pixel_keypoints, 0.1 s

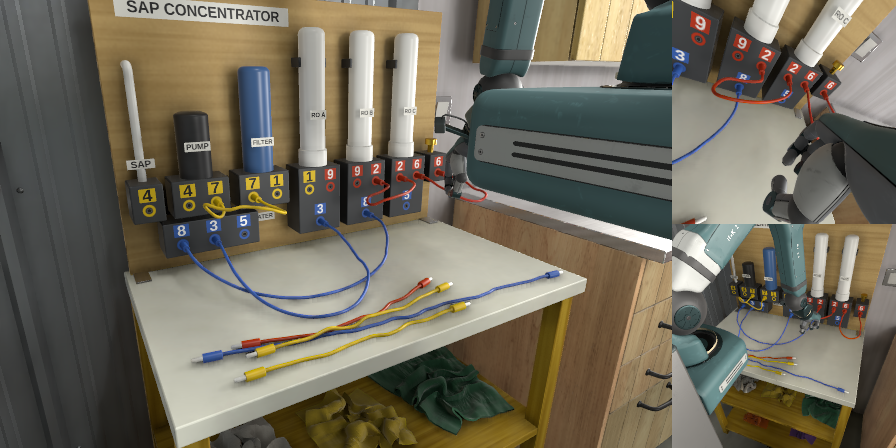R 232 -52 904, -13 95 28, 5 -27 96, 7, tips 18 31 106, 18 63 107, 7 43 74. Camera 404, 1 -95 -32

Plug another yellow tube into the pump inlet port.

R620385478614477477609471484t500500501i500500500m500500500
